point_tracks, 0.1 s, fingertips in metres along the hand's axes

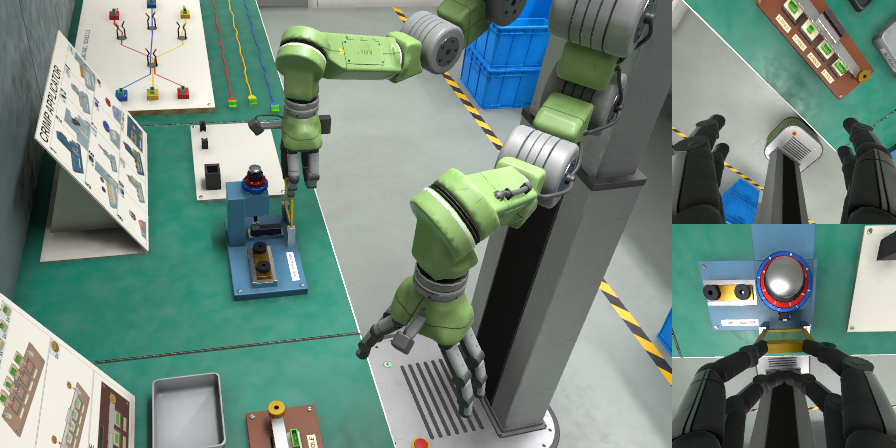R -69 -78 1275, -6 78 63, -21 -62 75, 34, tips 19 -24 147, 18 27 147, -18 6 142, -18 -7 142. L 107 185 877, -6 78 63, -82 -40 41, 126, tips 18 74 147, 18 -74 147, -18 -74 147, -18 74 147. Base. Camera 1681, 7 -78 -62
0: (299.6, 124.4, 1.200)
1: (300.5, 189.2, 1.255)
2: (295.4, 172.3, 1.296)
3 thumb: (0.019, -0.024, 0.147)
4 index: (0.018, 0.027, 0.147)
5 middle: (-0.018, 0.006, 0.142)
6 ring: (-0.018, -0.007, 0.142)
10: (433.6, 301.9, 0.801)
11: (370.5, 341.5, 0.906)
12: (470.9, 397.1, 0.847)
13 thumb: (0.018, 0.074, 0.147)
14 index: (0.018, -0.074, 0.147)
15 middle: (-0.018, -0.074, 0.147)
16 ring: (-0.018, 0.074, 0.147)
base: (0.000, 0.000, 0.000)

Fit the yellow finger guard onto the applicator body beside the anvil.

0: (299.6, 127.6, 1.204)
1: (299.7, 189.7, 1.264)
2: (296.0, 177.4, 1.294)
3 thumb: (0.019, -0.009, 0.142)
4 index: (0.018, 0.006, 0.141)
5 middle: (-0.018, 0.004, 0.141)
6 ring: (-0.018, -0.004, 0.141)
10: (433.7, 301.9, 0.801)
11: (370.7, 341.6, 0.906)
12: (471.0, 397.2, 0.847)
